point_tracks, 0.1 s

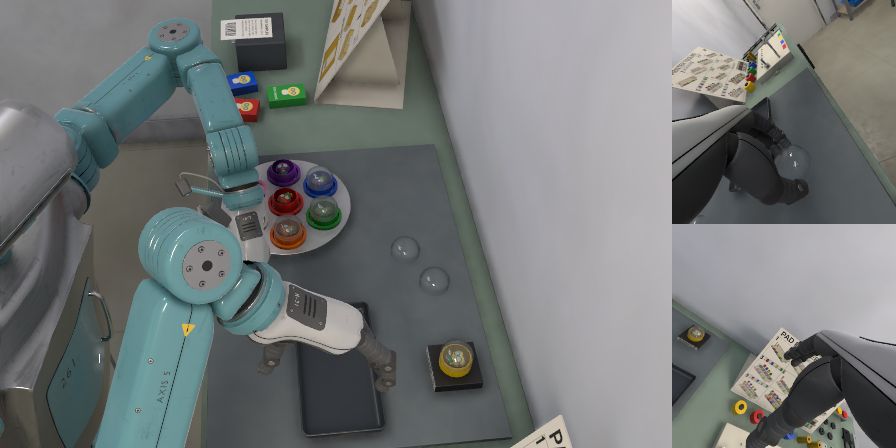R -12 146 760, 0 66 75, 100 5 -5, 96, tips 15 -12 123, 21 106 124, 4 106 125. L -135 95 1221, 1 67 74, -34 -70 63, 45, tips 15 -17 124, 21 -77 125, 4 -76 125. Base. Camera 1896, 0 -66 -75
0: (320.8, 298.2, 0.669)
1: (266.0, 364.4, 0.762)
2: (380.4, 370.7, 0.757)
3: (0.015, -0.012, 0.123)
4: (0.021, 0.106, 0.124)
5: (0.004, 0.106, 0.125)
10: (244.6, 232.7, 1.132)
11: (246.4, 266.8, 1.241)
12: (257.2, 296.6, 1.200)
13: (0.015, -0.017, 0.124)
14: (0.021, -0.077, 0.125)
15: (0.004, -0.076, 0.125)
base: (0.000, 0.000, 0.000)

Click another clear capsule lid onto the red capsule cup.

0: (320.8, 298.2, 0.669)
1: (266.0, 364.5, 0.762)
2: (380.4, 370.8, 0.757)
10: (253.1, 198.9, 1.151)
11: (254.1, 238.2, 1.256)
12: (264.5, 259.5, 1.226)
13: (0.016, -0.023, 0.123)
14: (0.021, -0.072, 0.125)
15: (0.004, -0.074, 0.125)
